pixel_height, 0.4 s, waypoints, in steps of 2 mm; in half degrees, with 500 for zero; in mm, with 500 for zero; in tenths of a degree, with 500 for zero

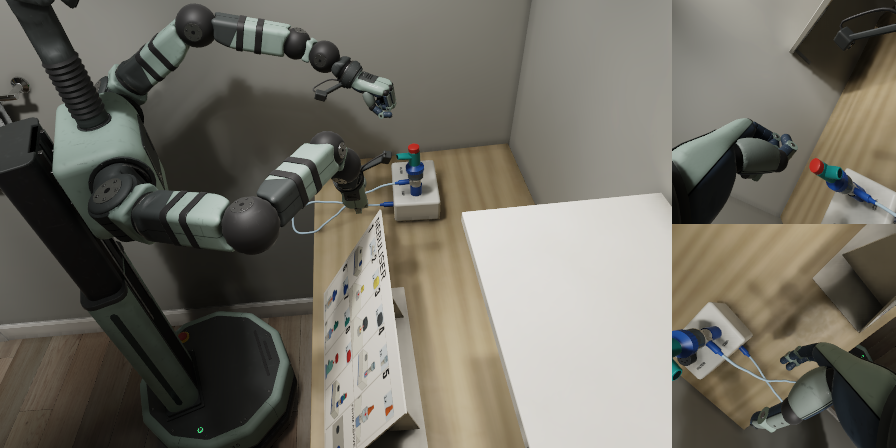R -32 762 886, 8 40 91, 0 91 -40, 70, tips 12 -2 104, 20 80 105, 6 80 105, -8 34 55. L 46 652 993, 33 93 -15, -85 36 38, 0, tips 29 -55 86, 17 -35 53, 5 -34 54, -8 -32 50. Base. Camera 1755, -8 70 71, 99 12 0

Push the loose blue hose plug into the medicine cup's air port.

R360185496500500500501t500500500i500501500m500500500r500500499 L386114554500500501500t500500500i500500500m500500500r500500500 B500500500
